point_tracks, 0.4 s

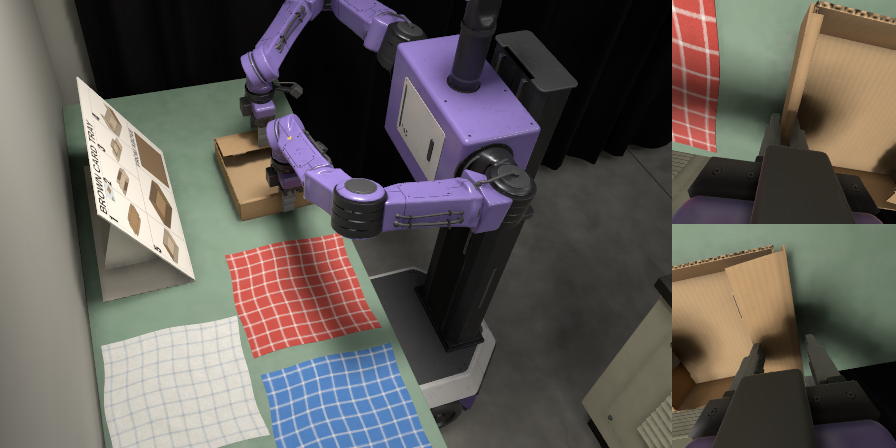R -192 -230 1664, -10 60 79, -36 -76 54, 60. L -116 -50 1574, -5 67 74, -37 -70 61, 13. Base. Camera 1185, 7 -65 -75
0: (258.8, 95.2, 1.569)
1: (263.4, 142.4, 1.642)
2: (253.9, 120.4, 1.685)
10: (285.9, 164.5, 1.486)
11: (283.7, 197.1, 1.585)
12: (288.2, 206.6, 1.564)
base: (0.000, 0.000, 0.000)

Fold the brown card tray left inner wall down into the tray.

0: (257.1, 91.6, 1.575)
1: (262.4, 140.1, 1.644)
2: (252.5, 117.8, 1.691)
10: (285.4, 164.8, 1.488)
11: (283.7, 198.6, 1.584)
12: (287.5, 206.4, 1.567)
